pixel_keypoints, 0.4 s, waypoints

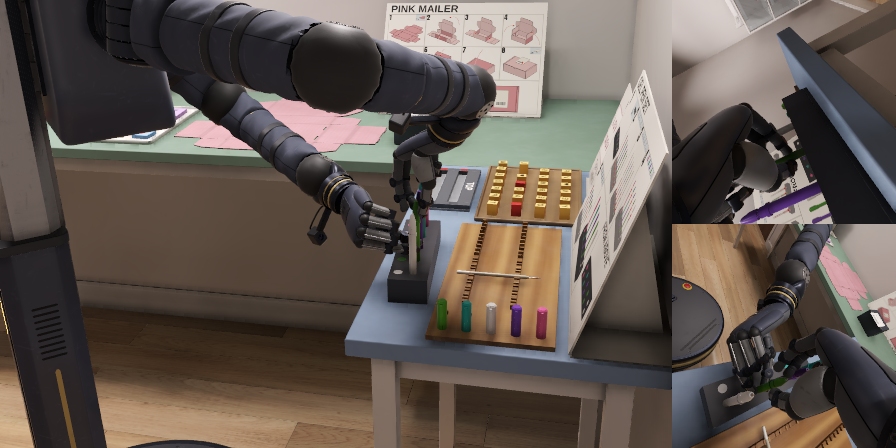R 121 -28 1276, 5 92 40, -51 -32 80, 20, tips 15 30 124, 24 65 125, 6 64 125, -10 40 66, -21 39 59. L 119 32 1303, 94 31 -16, 28 -39 88, 0, tips 16 -36 124, 17 -55 125, 6 -45 63, -10 -43 56, -22 -42 51. Base. Camera 615, -5 -92 -39

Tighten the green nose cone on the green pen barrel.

R577359502593472511564471492t500500500i500500500m500500500r500500500l500500500 L503494500576525500574533500t505479492i504519492m500500500r500500500l500500500 B500500500
